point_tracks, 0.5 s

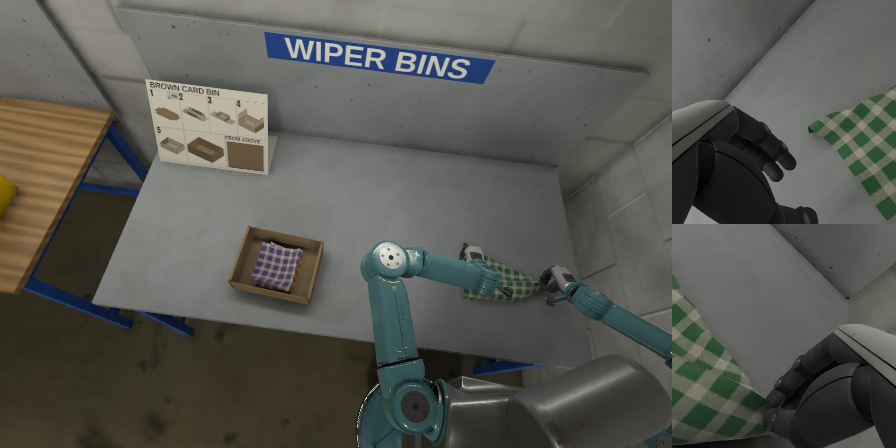R 686 199 1174, -5 42 91, 21 -89 42, 0, tips 15 42 122, 20 56 125, 5 57 124. L 411 135 1135, -4 41 91, -21 89 -41, 37, tips 15 -21 124, 21 -73 125, 4 -73 125. Base. Camera 1978, 5 -44 -90
0: (566.1, 272.9, 1.065)
1: (543.1, 286.3, 1.170)
2: (542.9, 280.5, 1.178)
3: (0.015, 0.042, 0.122)
4: (0.020, 0.056, 0.125)
5: (0.005, 0.057, 0.124)
10: (479.2, 252.5, 1.026)
11: (463.3, 273.8, 1.123)
12: (464.4, 257.0, 1.147)
13: (0.015, -0.021, 0.124)
14: (0.021, -0.073, 0.125)
15: (0.004, -0.073, 0.125)
base: (0.000, 0.000, 0.000)

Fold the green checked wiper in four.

0: (566.1, 272.8, 1.066)
1: (543.1, 286.3, 1.170)
2: (542.9, 280.4, 1.179)
3: (0.017, 0.056, 0.116)
4: (0.020, 0.045, 0.121)
5: (0.004, 0.053, 0.122)
10: (491.4, 257.4, 1.068)
11: (475.3, 278.2, 1.164)
12: (475.8, 262.1, 1.188)
13: (0.015, -0.022, 0.124)
